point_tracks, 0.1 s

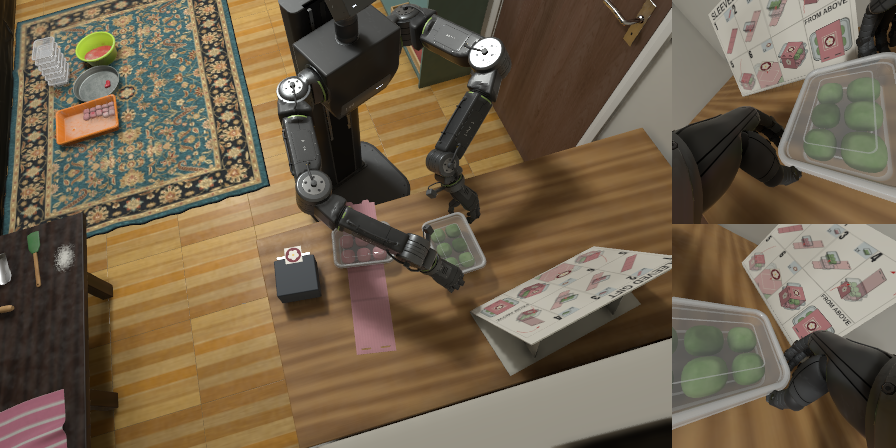R 312 142 1216, 17 28 95, 88 40 -28, 36, tips 11 15 104, 17 65 106, 3 62 105, -10 58 102, -23 60 92. L 368 -21 1286, 1 56 83, -88 -39 28, 36, tips 11 -15 104, 17 -64 105, 4 -62 105, -11 -58 102, -23 -60 92. Base. Camera 2049, -9 -42 -90
0: (449.7, 265.8, 1.103)
1: (436.9, 269.5, 1.224)
2: (456.0, 278.1, 1.208)
3: (0.011, 0.015, 0.104)
4: (0.017, 0.065, 0.106)
5: (0.003, 0.062, 0.105)
6: (-0.010, 0.058, 0.102)
7: (-0.023, 0.060, 0.092)
10: (469.1, 190.9, 1.186)
11: (450.3, 212.3, 1.294)
12: (468.3, 219.6, 1.278)
13: (0.011, -0.015, 0.104)
14: (0.017, -0.064, 0.105)
15: (0.004, -0.062, 0.105)
16: (-0.011, -0.058, 0.102)
17: (-0.023, -0.060, 0.092)
base: (0.000, 0.000, 0.000)

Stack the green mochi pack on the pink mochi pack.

0: (453.6, 246.7, 1.112)
1: (443.0, 251.4, 1.233)
2: (459.7, 262.0, 1.215)
3: (0.014, 0.016, 0.104)
4: (0.017, 0.063, 0.105)
5: (0.004, 0.062, 0.105)
6: (-0.010, 0.059, 0.102)
7: (-0.023, 0.061, 0.092)
10: (486.7, 178.6, 1.184)
11: (466.3, 199.5, 1.294)
12: (482.5, 208.8, 1.276)
13: (0.013, -0.017, 0.104)
14: (0.017, -0.063, 0.105)
